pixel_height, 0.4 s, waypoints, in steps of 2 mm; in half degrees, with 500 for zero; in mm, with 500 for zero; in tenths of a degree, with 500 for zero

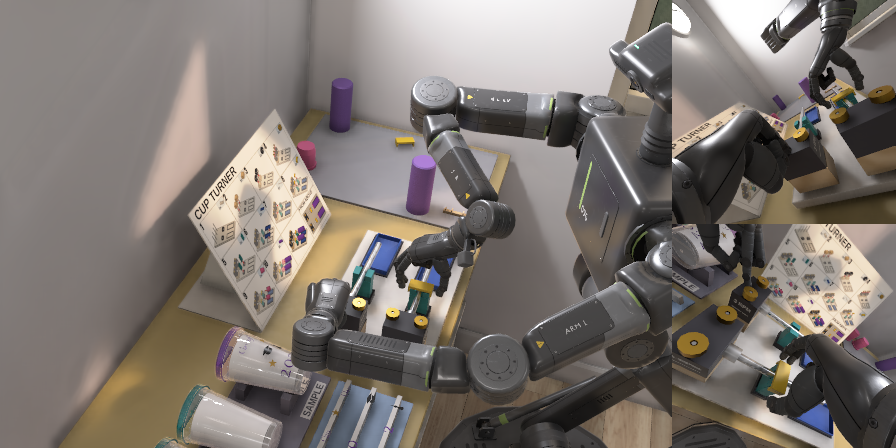R 236 1130 1200, -1 100 -2, -93 0 36, 61, tips 15 9 124, 23 84 125, 6 85 126, -10 41 63, -22 40 57. L 70 1113 1106, 13 84 53, -13 55 -83, 0, tips 21 -44 80, 17 -51 125, 6 -43 75, -10 -40 67, -22 -39 60. Base. Camera 2029, 3 63 77, 100 -6 0

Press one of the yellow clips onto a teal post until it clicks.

R420283451500500500500t500500500i500500500m500500500r500500503l501499503 L340314451498500499500t500500500i500503499m500500501r500500501l500500501 B500500500
